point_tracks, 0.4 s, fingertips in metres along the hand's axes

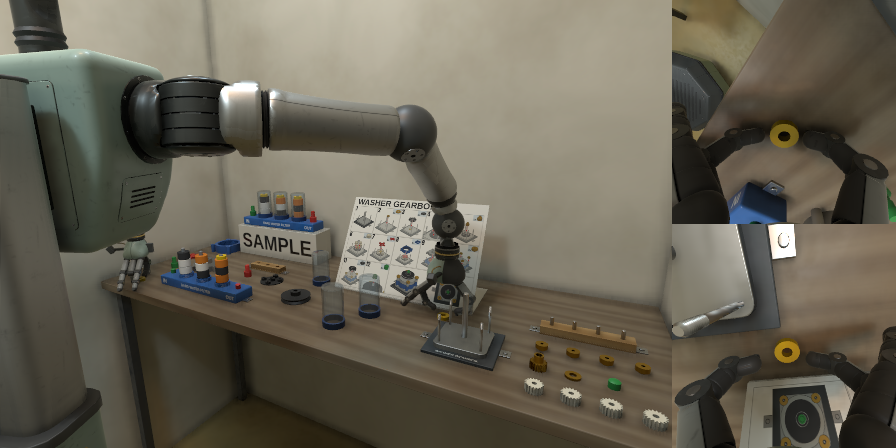R 278 225 996, 3 98 22, -83 -10 55, 46, tips 0 -33 129, 23 103 129, 0 30 131, -23 103 129. L -673 195 1348, 2 98 21, -5 -21 98, 39, tips 0 29 129, 23 -102 129, 0 -28 131, -23 -102 129. Base. Camera 1291, -3 -97 -22
0: (445.5, 266.4, 0.970)
1: (456.7, 314.0, 0.978)
2: (431.4, 308.2, 1.014)
3 thumb: (0.000, -0.033, 0.129)
4 index: (0.023, 0.103, 0.129)
5 middle: (0.000, 0.030, 0.131)
6 ring: (-0.023, 0.103, 0.129)
10: (135.8, 245.9, 1.322)
11: (144.0, 276.5, 1.376)
12: (136.6, 282.5, 1.319)
13 thumb: (0.000, 0.029, 0.129)
14 index: (0.023, -0.102, 0.129)
15 middle: (0.000, -0.028, 0.131)
16 ring: (-0.023, -0.102, 0.129)
base: (0.000, 0.000, 0.000)

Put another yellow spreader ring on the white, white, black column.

0: (445.6, 266.4, 0.969)
1: (456.8, 314.1, 0.977)
2: (431.5, 308.2, 1.013)
3 thumb: (0.000, -0.032, 0.129)
5 middle: (0.000, 0.031, 0.131)
10: (135.9, 246.6, 1.323)
11: (143.4, 277.6, 1.372)
12: (137.4, 282.6, 1.324)
13 thumb: (0.000, 0.024, 0.129)
15 middle: (0.000, -0.023, 0.131)
16 ring: (-0.023, -0.103, 0.129)
